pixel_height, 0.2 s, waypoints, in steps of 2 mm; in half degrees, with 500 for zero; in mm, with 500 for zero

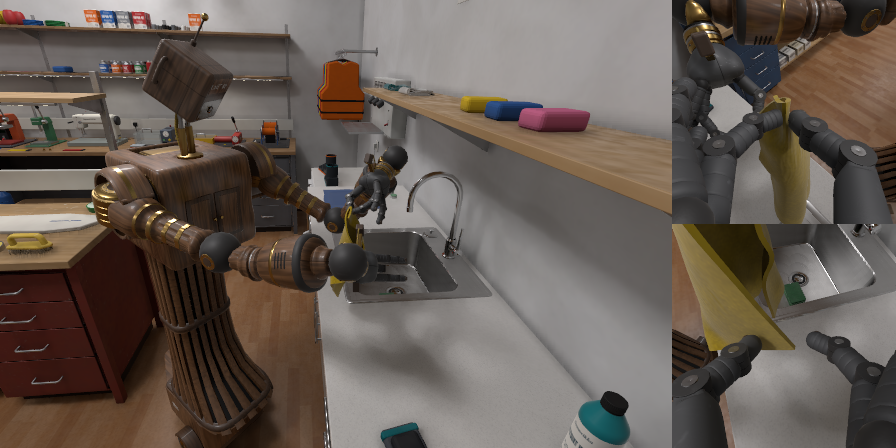R 82 476 736, 22 58 79, 98 -13 -18, 38, tips 0 -29 145, 23 101 131, 0 27 147, -23 101 131. L 57 351 839, -55 43 -72, -74 14 65, 1, tips 0 12 145, 23 -78 145, 0 -7 146, -23 -77 145. Camera 1609, 1 43 90, 100 -2 0

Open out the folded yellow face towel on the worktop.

R362266565496496504501t500500500i500501498m500500500r500501498 L353208629499499499499t500488494i500500500m500518491r500500500
